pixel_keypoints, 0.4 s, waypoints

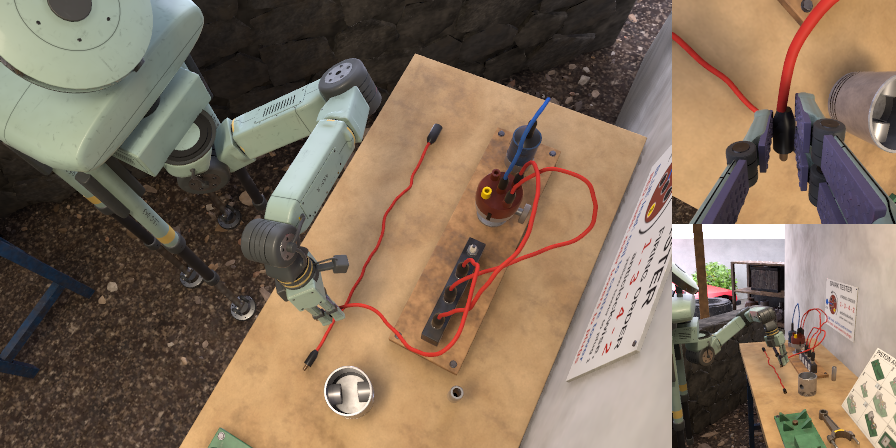R -12 161 1041, 36 54 76, 19 76 -62, 15. Camera 1145, -11 -38 -92

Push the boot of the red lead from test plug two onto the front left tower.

R493470519537513489536530492
